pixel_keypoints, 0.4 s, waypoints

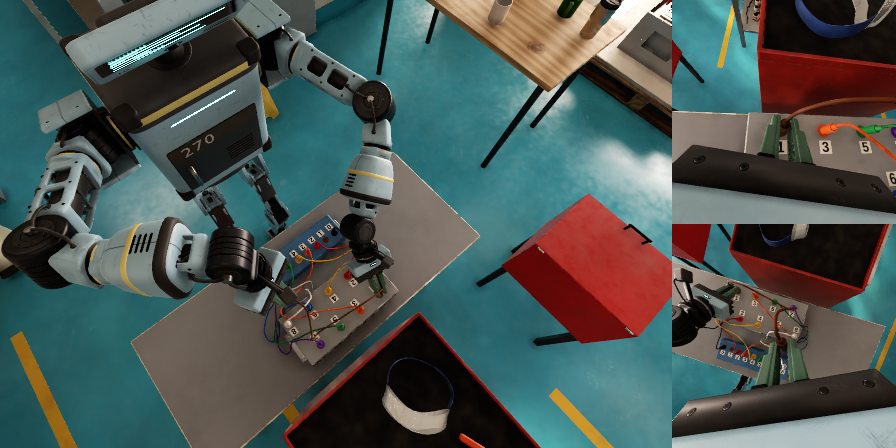R -108 152 734, 28 49 82, -35 85 -39, 11. L 124 186 996, 33 84 44, -87 45 -20, 11. Base. Camera 1149, 2 -39 -92

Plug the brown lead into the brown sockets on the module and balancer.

R412501506450548479444560485 L529551519539603520545598517 B499500500
